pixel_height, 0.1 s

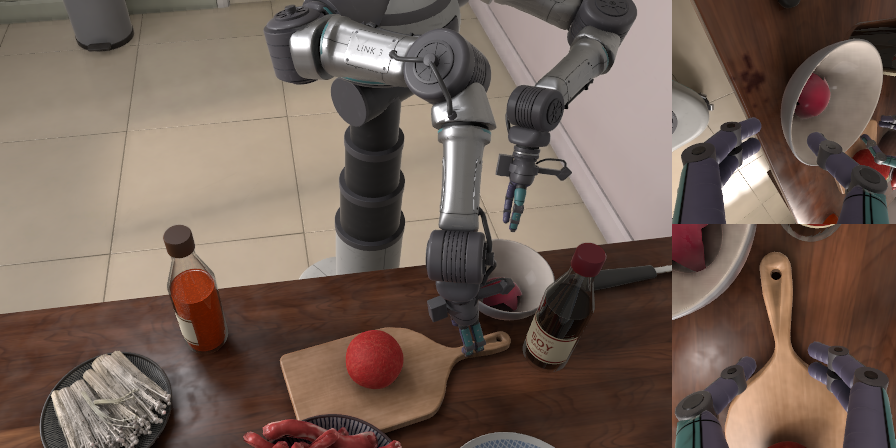R 170 725 460, 19 98 1, 30 -5 -95, 34, tips 0 -24 96, 8 21 96, -8 21 96. L 267 697 644, -11 86 -51, -19 -52 -83, 30, tips 0 21 96, 8 -20 97, -8 -20 97. Camera 783, 0 74 68, 100 1 0

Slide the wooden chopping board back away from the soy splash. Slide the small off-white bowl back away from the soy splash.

R462333058500500500503t500500500i500502500m500503500 L512220086500500500501t500500500i500500500m500500500
